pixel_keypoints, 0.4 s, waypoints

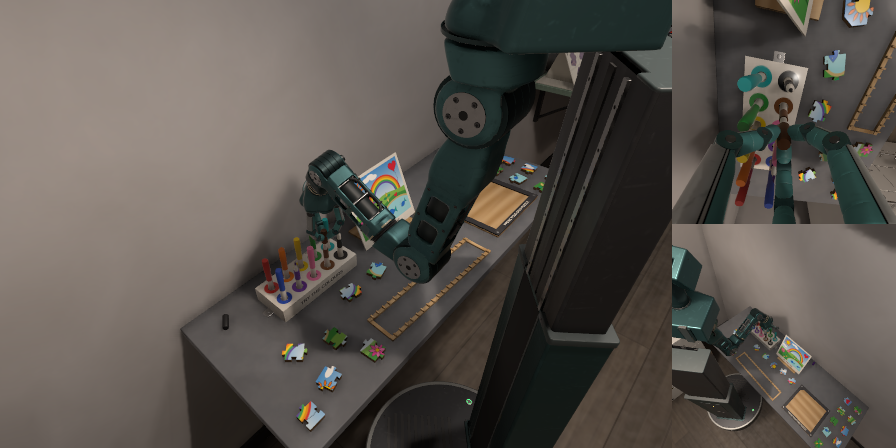R -31 24 1089, 7 77 63, 43 55 -72, 10, tips 0 -14 152, 12 7 152, -11 6 151. Base. Camera 873, -7 -77 -64

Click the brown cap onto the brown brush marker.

R483468516487519511489526518t501517491i480484486m518489488 B500500500
